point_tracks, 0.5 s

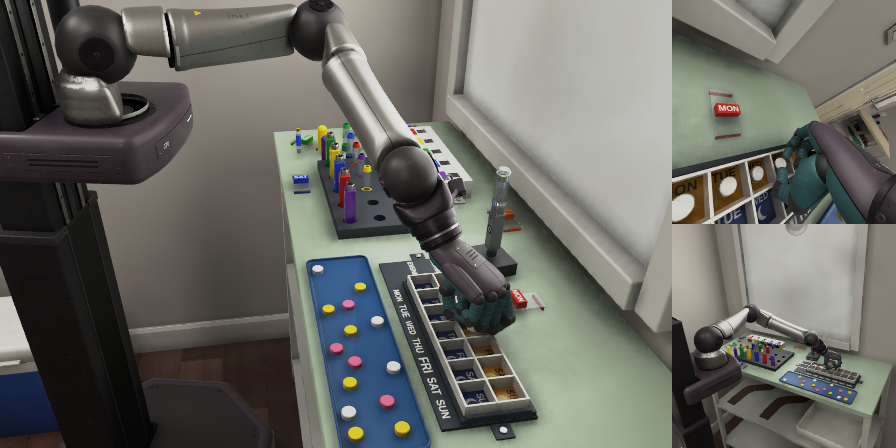R 191 149 817, -3 92 39, 81 25 -54, 4, tips 18 32 106, 19 59 109, 6 43 68, -10 42 60, -22 40 54. Base. Camera 571, -1 -86 -51
0: (483.3, 252.4, 0.771)
1: (464.0, 327.2, 0.824)
2: (480.3, 333.3, 0.811)
3: (0.018, 0.032, 0.106)
4: (0.019, 0.059, 0.109)
5: (0.006, 0.043, 0.068)
6: (-0.010, 0.042, 0.060)
7: (-0.022, 0.040, 0.054)
base: (0.000, 0.000, 0.000)

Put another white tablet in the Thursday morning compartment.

0: (483.0, 252.7, 0.771)
1: (459.9, 326.0, 0.827)
2: (484.3, 335.2, 0.808)
3: (0.017, 0.023, 0.108)
4: (0.017, 0.067, 0.108)
5: (0.006, 0.043, 0.072)
6: (-0.010, 0.041, 0.063)
7: (-0.021, 0.039, 0.057)
